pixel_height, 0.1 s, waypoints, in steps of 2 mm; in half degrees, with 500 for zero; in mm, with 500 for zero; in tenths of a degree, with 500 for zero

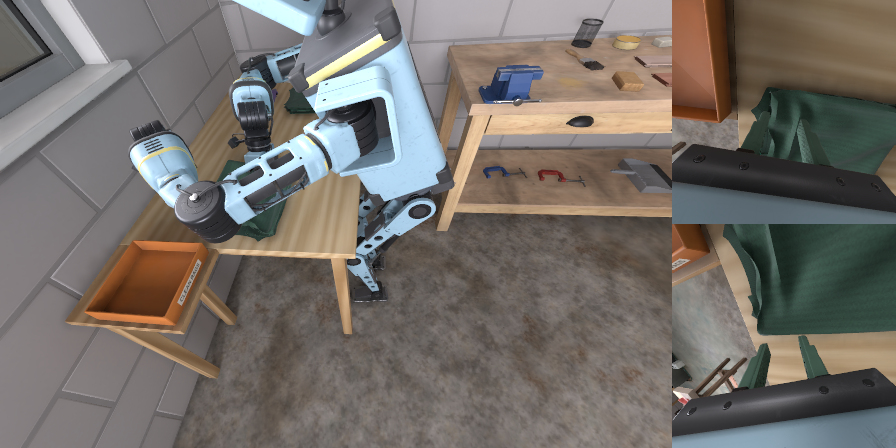R -253 565 614, -4 95 -31, 11 32 94, 40. L -477 567 593, 0 100 0, 20 0 98, 40. Base. Camera 1481, -6 77 63, 100 8 0

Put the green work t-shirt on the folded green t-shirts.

R267185459503500500500 L193194458500516500503 B500500500
